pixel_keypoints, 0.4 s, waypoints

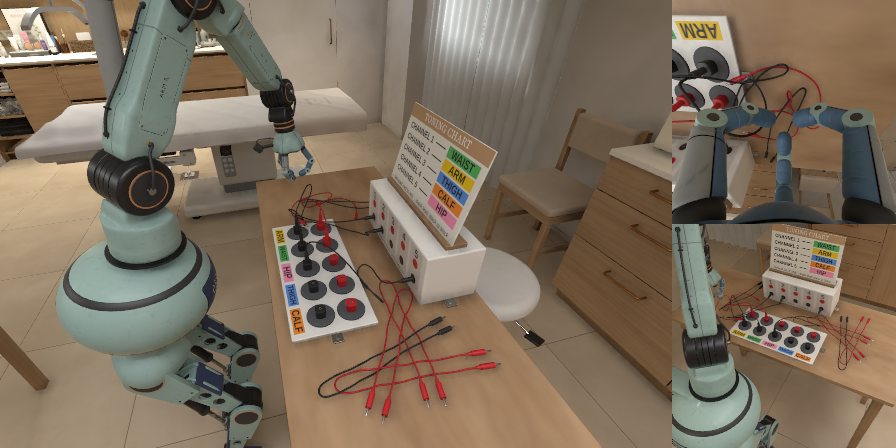R -126 -146 1073, 14 85 52, 26 -53 81, 22, tips 0 -19 132, 16 10 132, -17 10 132. Base. Camera 612, -2 -82 -57

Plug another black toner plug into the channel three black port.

R450413554451465563456460551t500500500i500500500m500500500 B500500500
